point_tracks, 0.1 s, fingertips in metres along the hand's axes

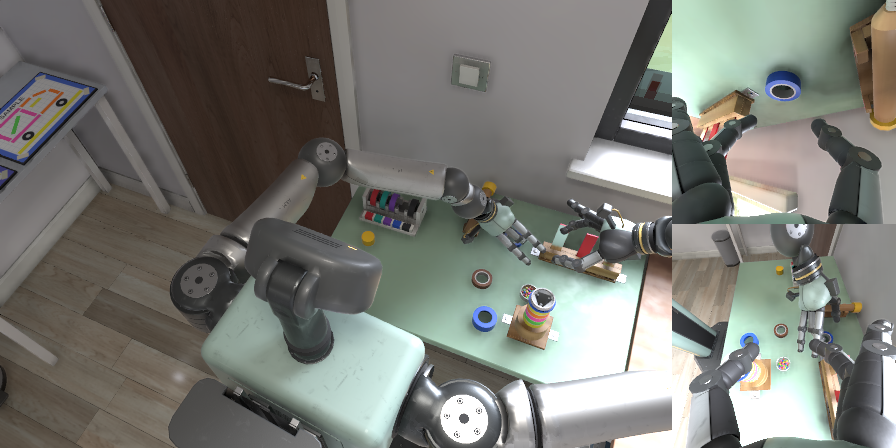R 480 43 1153, -65 10 76, 42 -78 47, 58, tips 0 -38 145, 23 96 135, 0 37 146, -23 101 131. L 447 5 1385, 65 24 72, -37 -73 58, 63, tips 0 42 145, 23 -102 129, 0 -39 146, -23 -101 131. Base. Camera 1250, -10 -56 -82
0: (622.7, 239.0, 1.062)
1: (558.9, 258.6, 1.134)
2: (567.3, 229.0, 1.171)
3 thumb: (0.000, -0.038, 0.145)
4 index: (0.023, 0.096, 0.135)
5 middle: (0.000, 0.037, 0.146)
6 ring: (-0.023, 0.101, 0.131)
10: (490.5, 213.1, 1.299)
11: (502.9, 213.1, 1.409)
12: (521.3, 237.1, 1.361)
13 thumb: (0.000, 0.042, 0.145)
14 index: (0.023, -0.102, 0.129)
15 middle: (0.000, -0.039, 0.146)
16 ring: (-0.023, -0.101, 0.131)
base: (0.000, 0.000, 0.000)

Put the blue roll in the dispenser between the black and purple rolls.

0: (622.0, 238.7, 1.062)
1: (558.3, 258.7, 1.135)
2: (566.7, 228.9, 1.171)
4 index: (0.023, 0.100, 0.132)
5 middle: (0.000, 0.038, 0.146)
6 ring: (-0.023, 0.104, 0.128)
10: (494.1, 215.3, 1.298)
11: (506.2, 214.6, 1.409)
12: (524.6, 239.3, 1.361)
15 middle: (0.000, -0.040, 0.146)
16 ring: (-0.023, -0.103, 0.128)
